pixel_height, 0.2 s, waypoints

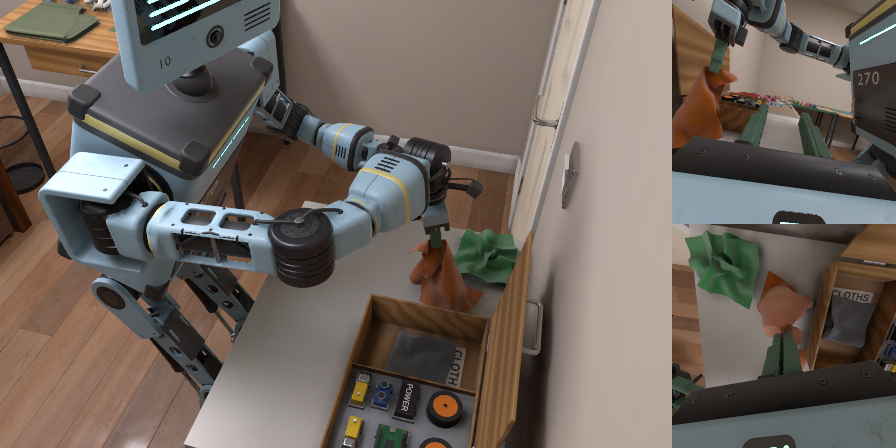R 187 894 895, 17 98 0, 7 -2 -100, 2. L 65 942 1103, -27 -26 -93, -96 1 28, 44. Base. Camera 1096, -1 69 73, 100 2 0

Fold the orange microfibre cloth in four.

R426225234503505501498 B500500500
